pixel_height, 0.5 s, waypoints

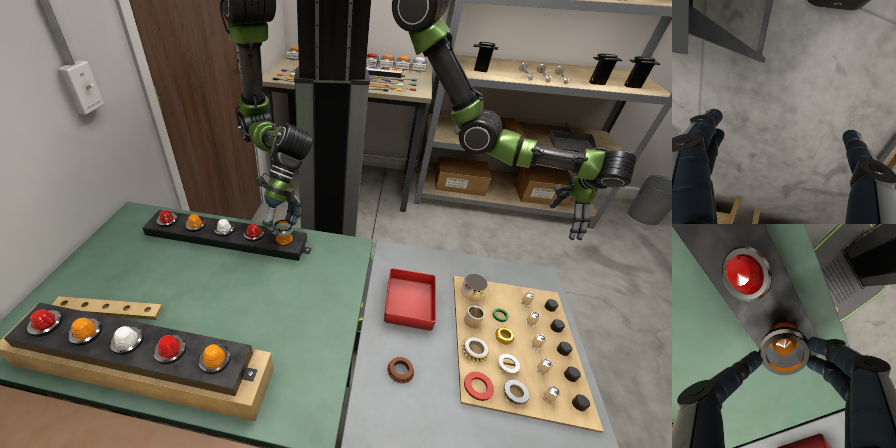R -128 671 785, 3 100 -1, 57 -1 82, 47, tips 0 -32 144, 12 33 146, -12 32 146. L 726 702 877, 0 100 0, -1 0 100, 126, tips 0 75 145, 12 -74 147, -12 -74 147. Camera 761, 2 65 76, 100 -3 0

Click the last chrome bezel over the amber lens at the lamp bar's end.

R283231061500500500487t500522494i500481496m500482496 L564218059500500500500
